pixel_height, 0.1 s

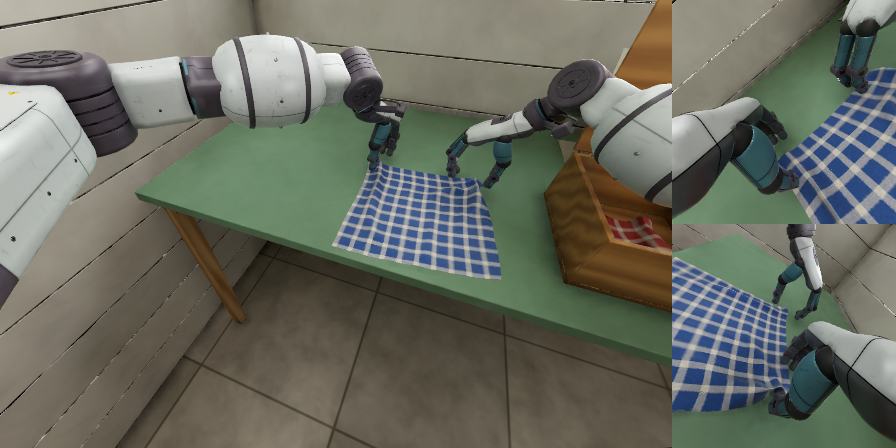R 340 407 565, 0 100 -1, -81 0 59, 65, tips 21 13 153, 30 100 155, 6 97 155. L 122 406 651, 0 100 -1, -55 -1 -84, 66, tips 21 -16 154, 30 -102 155, 5 -103 155. Base. Camera 441, 0 72 69, 100 0 0

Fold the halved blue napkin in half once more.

R469173034500500500510t500497500i500506499m500509499 L380155035500500500509t500506499i500496499m500497500 B500500500
